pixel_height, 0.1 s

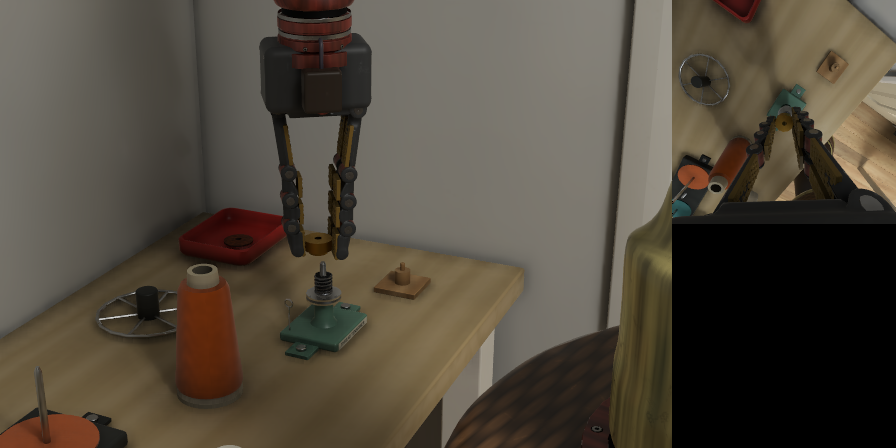R -23 395 951, -1 100 1, 99 1 16, 24. Base. Camera 496, -1 38 93, 100 1 0

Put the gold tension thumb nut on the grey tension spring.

R321237097500499499496
